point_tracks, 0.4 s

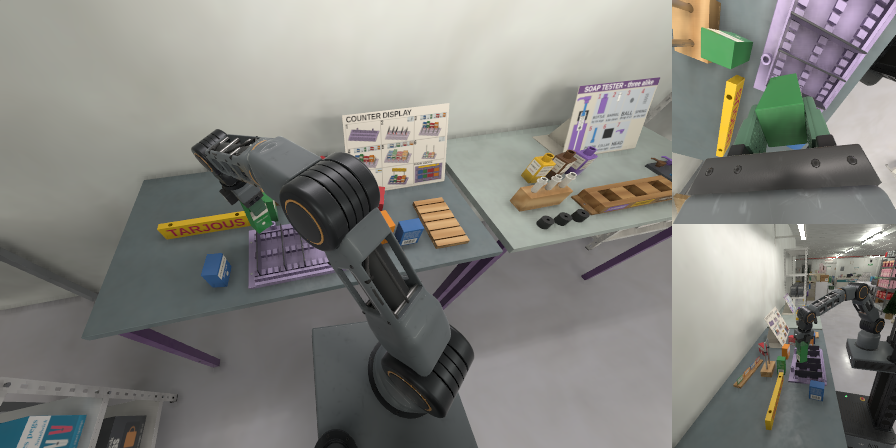R -229 -56 667, 11 51 86, 71 56 -43, 45. Base. Camera 709, 0 -61 -79
0: (231.6, 173.3, 0.565)
1: (246.0, 196.9, 0.681)
2: (259.2, 209.1, 0.654)
base: (0.000, 0.000, 0.000)

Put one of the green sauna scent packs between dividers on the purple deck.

0: (264.3, 176.2, 0.594)
1: (279.7, 199.4, 0.708)
2: (282.2, 214.5, 0.673)
